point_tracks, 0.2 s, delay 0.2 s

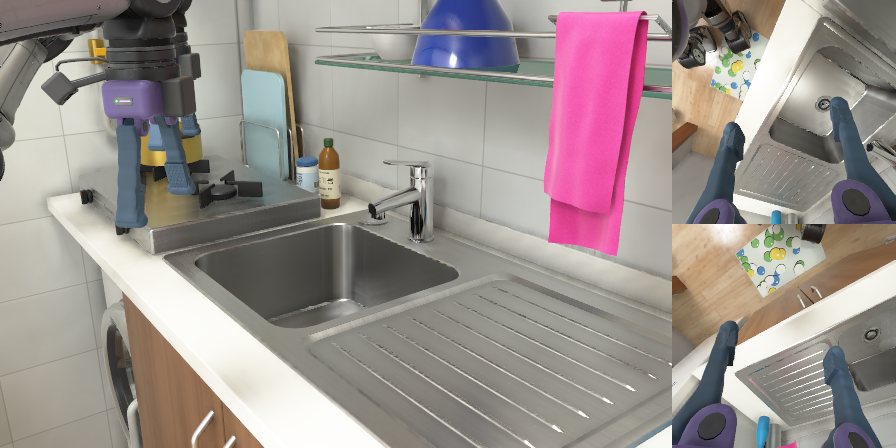R -182 -26 669, 3 95 31, 19 -31 93, 100. L -246 -136 1001, 2 94 33, 21 -32 92, 100. Camera 435, -3 -95 -31
0: (143.1, 77.7, 0.631)
1: (128.3, 215.0, 0.613)
2: (181.0, 182.4, 0.725)
10: (166.1, 53.3, 0.962)
11: (190.6, 126.7, 1.057)
12: (156.0, 142.3, 0.946)

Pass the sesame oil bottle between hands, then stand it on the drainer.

0: (143.2, 77.7, 0.631)
1: (128.4, 215.0, 0.613)
2: (181.1, 182.4, 0.725)
10: (183.4, 61.6, 0.990)
11: (210.9, 127.0, 1.093)
12: (167.8, 148.9, 0.993)
